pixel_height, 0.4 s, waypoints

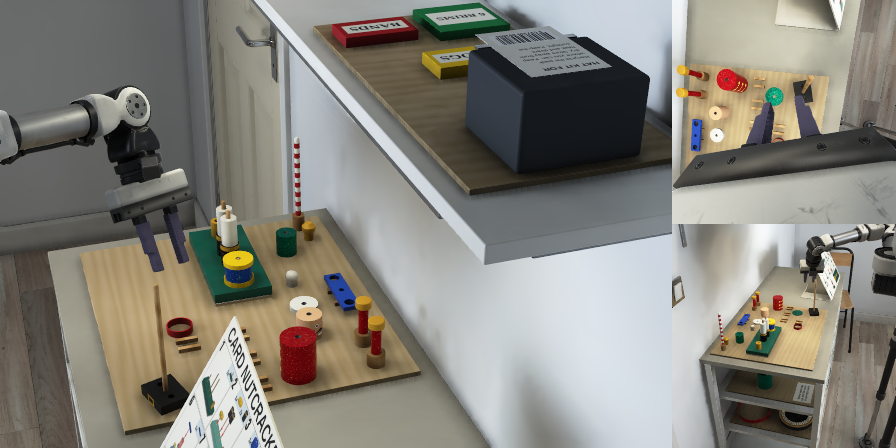R -246 823 1403, 29 87 -39, -80 0 -60, 30. Base. Camera 1044, 0 48 88, 100 1 0

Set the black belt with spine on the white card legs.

R152261244499503499500 B499500500
